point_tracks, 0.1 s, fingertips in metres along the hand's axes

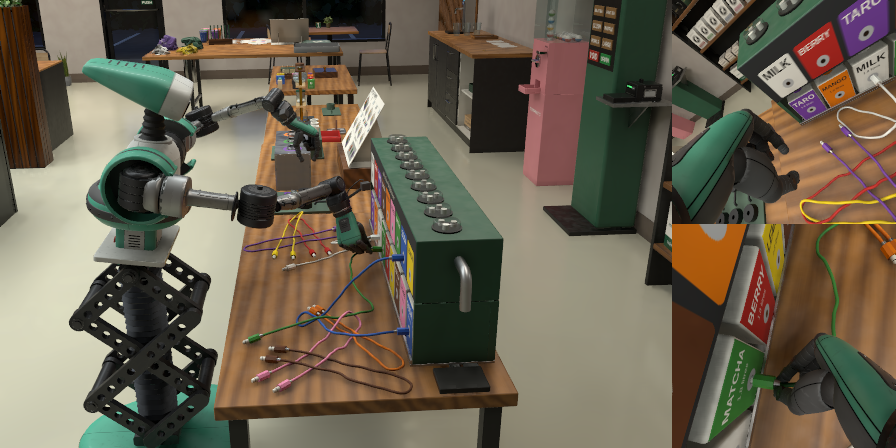R 100 74 2084, 54 53 65, -5 79 -61, 0, tips 14 40 124, 16 55 126, 6 44 63, -10 41 57, -21 41 52. L -92 -218 2288, 2 94 35, -98 9 -20, 13, tips 15 -27 124, 15 -67 126, 6 -43 74, -10 -41 66, -22 -40 59. Base. Camera 875, -2 -93 -36
0: (346.9, 226.4, 2.006)
1: (368.2, 244.9, 2.090)
2: (368.1, 250.3, 2.078)
3 thumb: (0.014, 0.040, 0.124)
4 index: (0.016, 0.055, 0.126)
5 middle: (0.006, 0.044, 0.063)
6 ring: (-0.010, 0.041, 0.057)
7 little: (-0.021, 0.041, 0.052)
10: (305.9, 120.9, 2.246)
11: (302.1, 157.2, 2.285)
12: (312.1, 156.5, 2.291)
13 thumb: (0.015, -0.027, 0.124)
14 index: (0.015, -0.067, 0.126)
15 middle: (0.006, -0.043, 0.074)
16 ring: (-0.010, -0.041, 0.066)
17 little: (-0.022, -0.040, 0.059)
base: (0.000, 0.000, 0.000)

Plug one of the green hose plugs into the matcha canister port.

0: (351.2, 225.0, 2.008)
1: (372.6, 243.3, 2.092)
2: (372.5, 248.7, 2.080)
3 thumb: (0.018, 0.064, 0.113)
4 index: (0.022, 0.025, 0.112)
5 middle: (0.006, 0.045, 0.062)
6 ring: (-0.010, 0.043, 0.056)
10: (306.5, 121.1, 2.247)
11: (302.6, 157.5, 2.285)
12: (312.7, 156.7, 2.292)
14 index: (0.015, -0.066, 0.126)
17 little: (-0.021, -0.040, 0.059)
